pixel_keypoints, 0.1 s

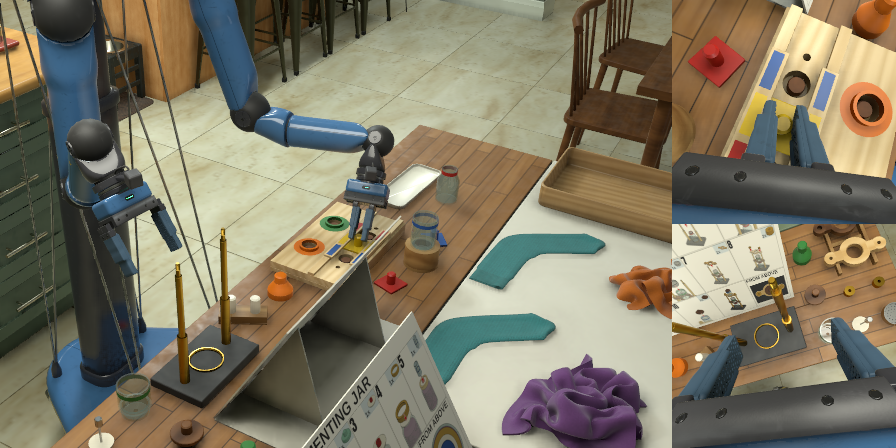R -319 56 1505, 45 89 13, -59 40 -70, 94. L 52 25 1984, -21 97 -11, -96 -18 22, 19. Base. Camera 1133, 4 -85 -53

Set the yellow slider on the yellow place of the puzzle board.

R284455500 L532440500510512501532518499 B500500500
